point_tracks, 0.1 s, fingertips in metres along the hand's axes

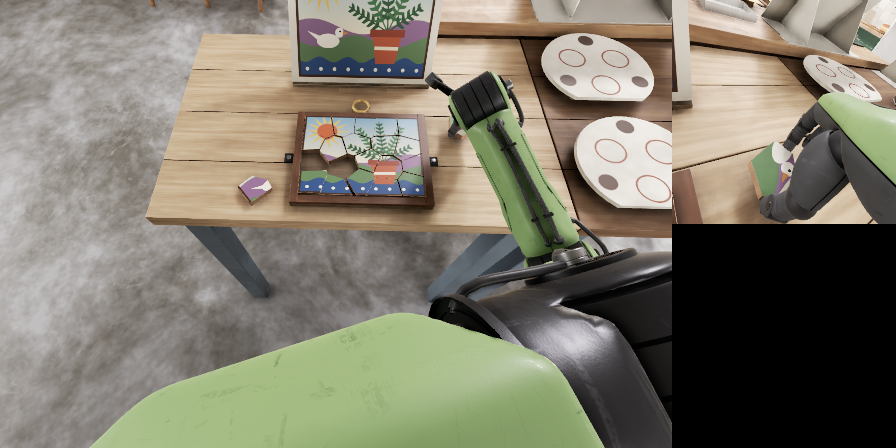R 274 -217 703, -4 22 97, 75 -64 18, 35, tips 15 13 124, 15 81 125, 7 44 66, -10 41 58. Base. Head -17 64. Camera 575, 0 -43 -90
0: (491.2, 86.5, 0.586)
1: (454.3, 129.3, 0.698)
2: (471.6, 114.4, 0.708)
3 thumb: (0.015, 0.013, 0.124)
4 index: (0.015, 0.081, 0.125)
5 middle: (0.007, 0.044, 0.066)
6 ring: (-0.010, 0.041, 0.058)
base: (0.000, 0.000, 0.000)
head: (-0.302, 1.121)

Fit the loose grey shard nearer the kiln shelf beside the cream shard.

0: (493.9, 91.3, 0.572)
1: (458.9, 126.2, 0.690)
2: (469.7, 111.6, 0.693)
3 thumb: (0.015, 0.025, 0.123)
4 index: (0.016, 0.069, 0.124)
5 middle: (0.007, 0.044, 0.063)
6 ring: (-0.010, 0.042, 0.056)
head: (-0.303, 1.121)
